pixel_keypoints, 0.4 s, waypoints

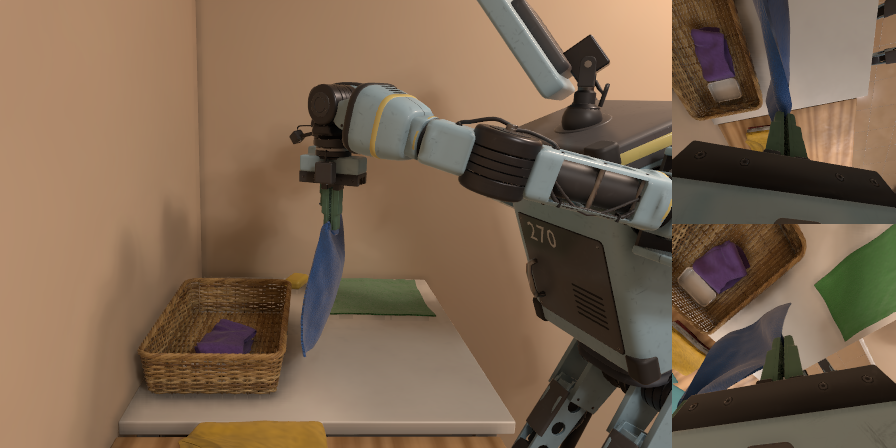R -21 -52 1202, -3 97 23, 35 -20 91, 4. L -8 -3 994, -3 97 23, 93 11 -36, 3. Base. Camera 1337, 3 -97 -22

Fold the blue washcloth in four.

R491381500489464503491462498 L496398500500497501490495499 B500500500
